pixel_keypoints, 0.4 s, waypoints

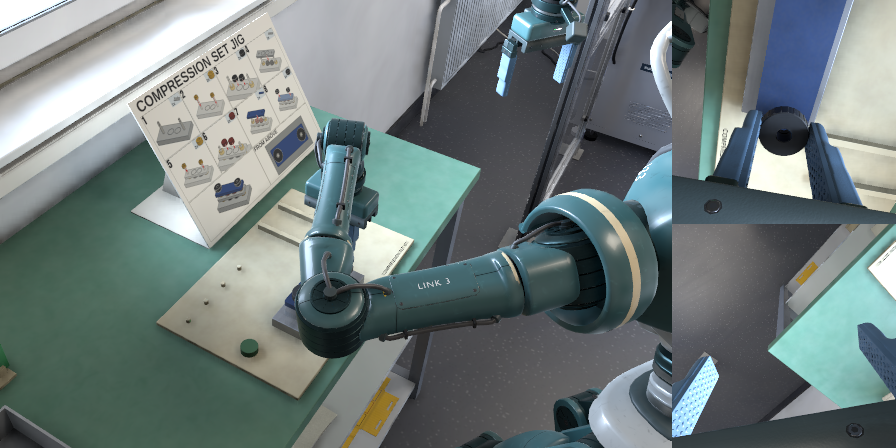R 332 -242 1192, -5 74 67, -90 26 -35, 110. L 4 31 1186, -5 74 67, -86 -37 34, 35. Base. Camera 933, 5 -74 -67

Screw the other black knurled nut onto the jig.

R712187500 L505449504489523503513539505 B500500500
